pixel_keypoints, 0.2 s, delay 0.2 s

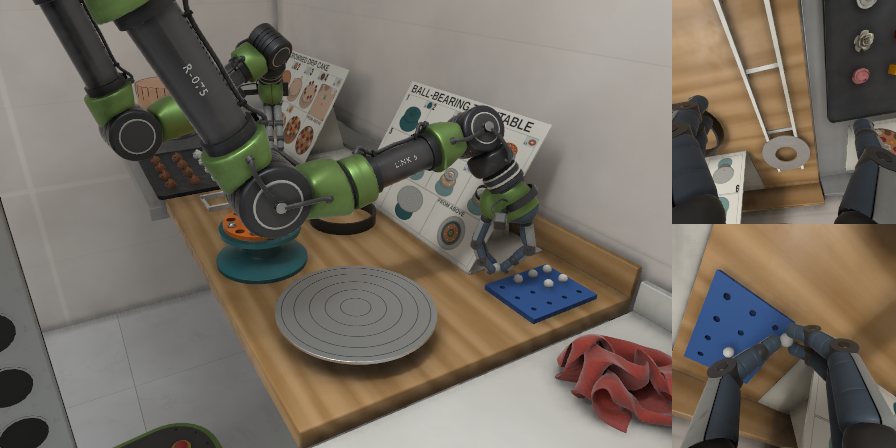R 280 68 904, 0 89 45, -93 -16 32, 5, tips 0 -12 144, 12 11 146, -12 11 146. L -155 -214 1297, 0 90 44, -17 -44 88, 126, tips 0 86 139, 12 -85 140, -12 -85 140. Base. Camera 522, 0 -89 -45

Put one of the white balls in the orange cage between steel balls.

R613420519610515522599514514t500507497i500494498m500496499 L434296500t500500500i500499500m500500501 B500500500
